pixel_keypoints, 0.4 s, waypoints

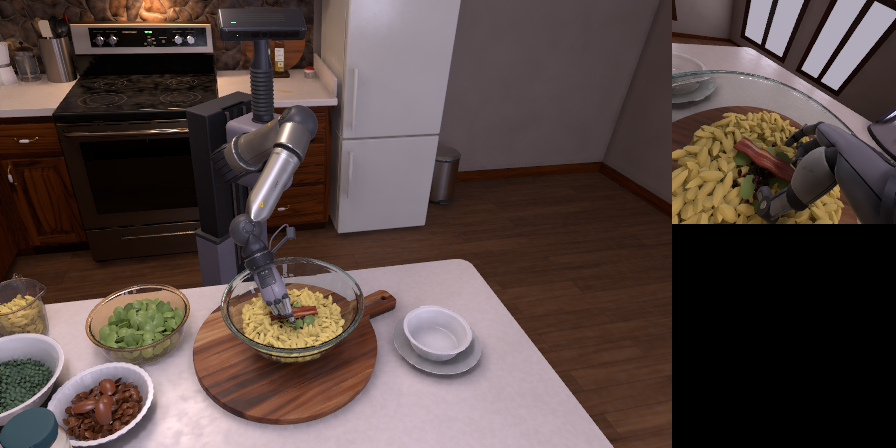R -99 189 1063, 33 75 58, 25 52 -82, 40, tips 12 3 98, 13 76 98, 5 36 62, -8 34 55. Camera 827, 4 -85 -53

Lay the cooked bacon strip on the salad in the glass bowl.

R426490459447541465453569458t500500500i500500500m500500500r500500500
